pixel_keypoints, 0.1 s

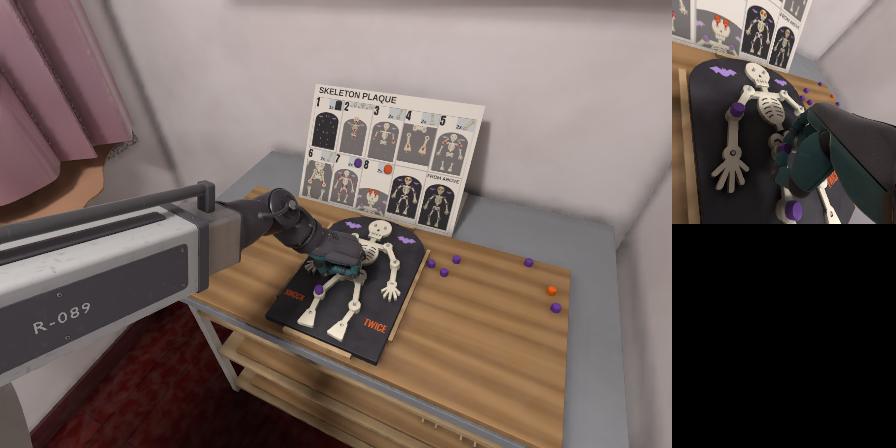R 13 101 760, 6 76 65, 97 -21 15, 0, tips 18 34 104, 18 61 104, 6 33 80, -8 29 73, -17 31 64. Base. Camera 1382, -6 -75 -66

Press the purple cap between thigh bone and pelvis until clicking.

R502505498498572497511568499t500501499i501496498m500500497r500499497l501500499 B500500500
